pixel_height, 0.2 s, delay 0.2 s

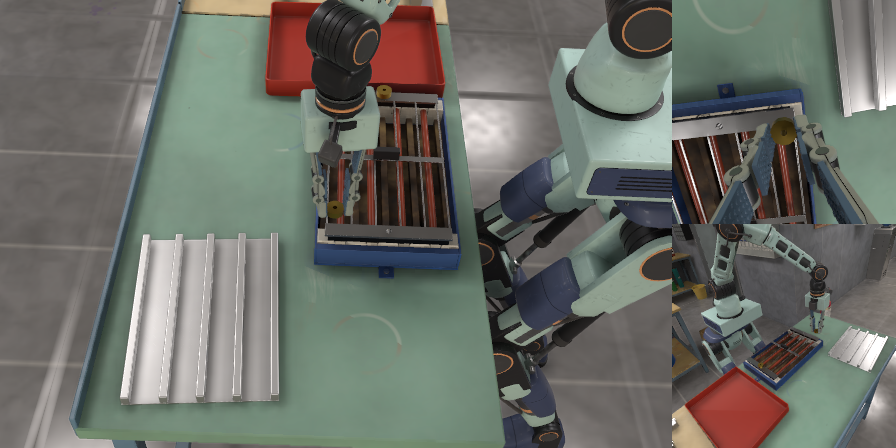R 33 827 772, 1 100 -1, -99 1 -12, 24. Base. Camera 941, 3 75 66, 100 -4 0

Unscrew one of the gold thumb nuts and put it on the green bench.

R315204104501603500491 B500500500
